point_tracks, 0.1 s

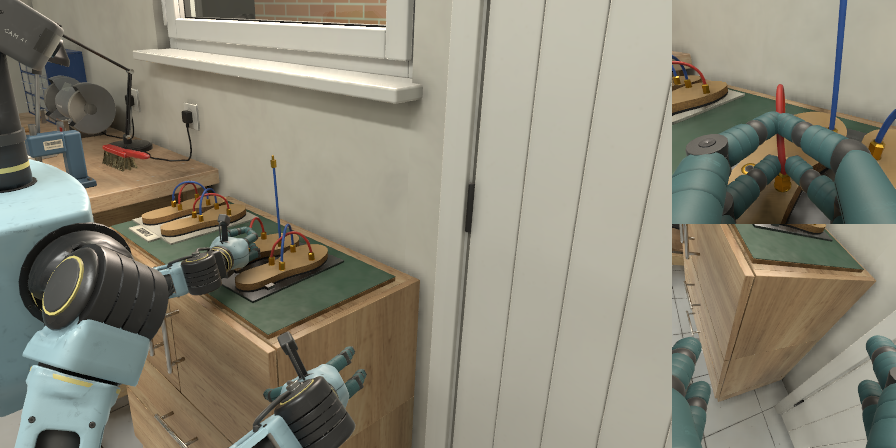R -30 235 838, -3 11 99, 89 -45 8, 112, tips 19 -66 131, 19 66 131, -19 66 131, -19 -66 131. L -204 34 1322, 26 -29 92, 96 9 -25, 0, tips 18 0 130, 19 -8 133, -19 -9 132, -19 8 132. Base. Camera 599, -1 -93 -37
0: (314.0, 399.6, 0.718)
1: (273.7, 405.5, 0.832)
2: (354.2, 362.7, 0.843)
3: (0.019, -0.066, 0.131)
4: (0.019, 0.066, 0.131)
5: (-0.019, 0.066, 0.131)
6: (-0.019, -0.066, 0.131)
10: (223.4, 255.4, 1.212)
11: (250.5, 238.2, 1.320)
12: (242.5, 237.4, 1.325)
13: (0.018, 0.000, 0.130)
14: (0.019, -0.008, 0.133)
15: (-0.019, -0.009, 0.132)
16: (-0.019, 0.008, 0.132)
base: (0.000, 0.000, 0.000)

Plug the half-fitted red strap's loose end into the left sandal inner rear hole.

0: (315.2, 398.4, 0.721)
1: (274.8, 404.6, 0.834)
2: (355.1, 362.0, 0.845)
10: (223.0, 252.7, 1.208)
11: (250.3, 236.8, 1.317)
12: (242.2, 236.0, 1.322)
13: (0.018, -0.034, 0.100)
14: (0.019, 0.042, 0.078)
15: (-0.019, 0.041, 0.078)
16: (-0.019, -0.041, 0.080)
